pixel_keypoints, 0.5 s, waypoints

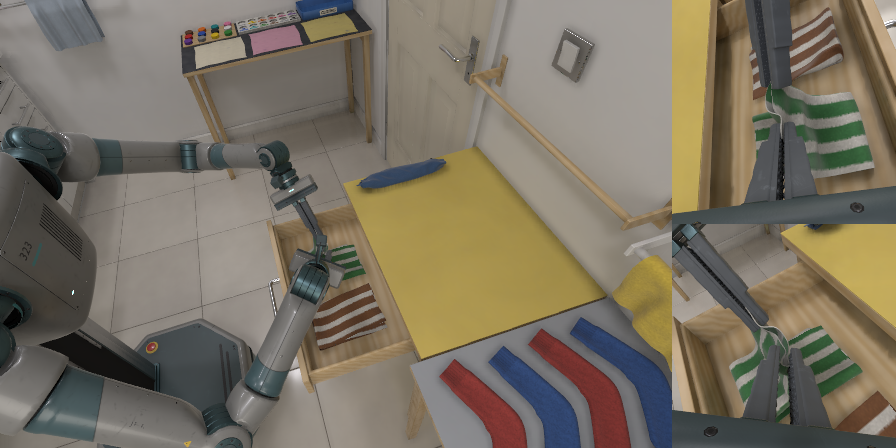R -31 83 1043, 10 -18 98, 93 36 -3, 11. L -53 30 1091, 47 86 22, -88 45 12, 3. Base. Camera 1641, -9 -63 -77

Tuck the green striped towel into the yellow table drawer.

R504566553508546547512554547 L482476538500526543503522544 B500500500
